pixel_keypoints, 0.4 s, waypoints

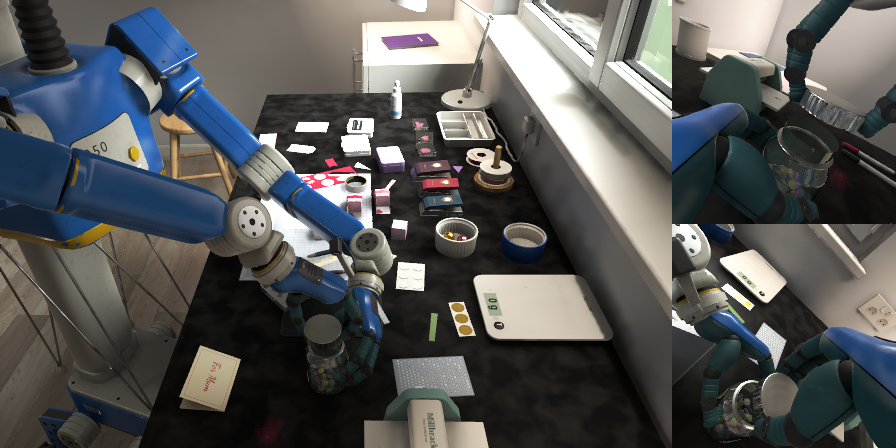R -19 157 803, 3 81 58, 100 3 -8, 48, tips 15 14 124, 22 77 125, 4 79 125. L -14 224 856, -71 68 -19, -61 -45 66, 61, tips 16 -8 124, 22 -83 125, 5 -85 125. Camera 724, -3 -81 -58

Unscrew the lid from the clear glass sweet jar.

R463595429450686435487689436t503533492i499480496m501487497 L541626501471673512512737488t499518499i499483500m499480500
